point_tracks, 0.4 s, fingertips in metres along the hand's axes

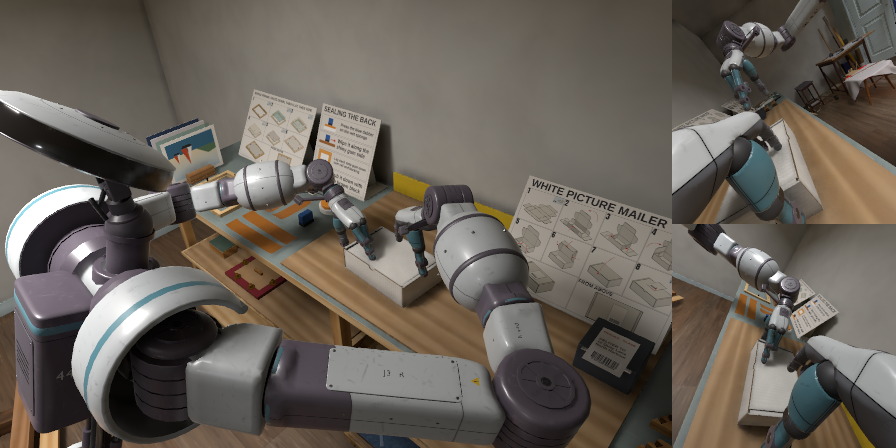R 187 70 1191, 7 77 63, -32 -58 75, 80, tips 21 -11 153, 21 125 154, 9 54 93. L 66 78 1391, 28 90 35, -58 -14 81, 68, tips 21 2 153, 22 -119 155, 9 -55 93. Base. Camera 938, -9 -82 -57
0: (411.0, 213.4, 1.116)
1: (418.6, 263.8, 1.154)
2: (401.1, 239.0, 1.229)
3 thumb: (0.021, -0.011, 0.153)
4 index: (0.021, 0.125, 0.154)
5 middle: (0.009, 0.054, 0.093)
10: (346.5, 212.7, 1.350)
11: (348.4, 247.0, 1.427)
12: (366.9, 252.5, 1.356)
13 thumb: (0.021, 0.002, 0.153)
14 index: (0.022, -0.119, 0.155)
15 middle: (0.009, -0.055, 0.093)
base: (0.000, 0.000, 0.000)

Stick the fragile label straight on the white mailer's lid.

0: (427.1, 225.1, 1.074)
1: (428.9, 272.2, 1.128)
2: (422.7, 249.4, 1.183)
3 thumb: (0.021, 0.006, 0.154)
4 index: (0.021, 0.106, 0.155)
10: (348.3, 188.4, 1.346)
11: (345.5, 220.6, 1.436)
12: (364.6, 229.1, 1.371)
14 index: (0.021, -0.117, 0.155)
